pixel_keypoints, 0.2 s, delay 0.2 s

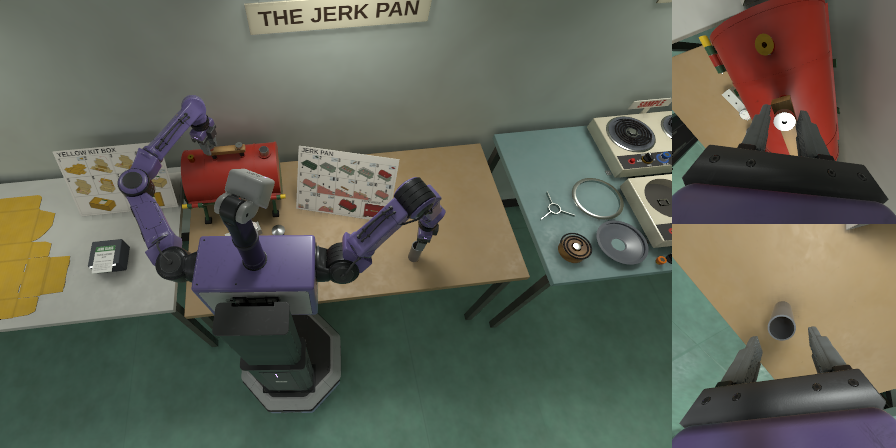R 333 62 1602, 0 48 87, 20 -86 48, 66. L -490 -298 1585, 0 49 87, 35 -82 45, 38. Base. Camera 1591, 0 -48 -88

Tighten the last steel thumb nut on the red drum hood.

R589500500 L365352500371377499377392501 B500500500
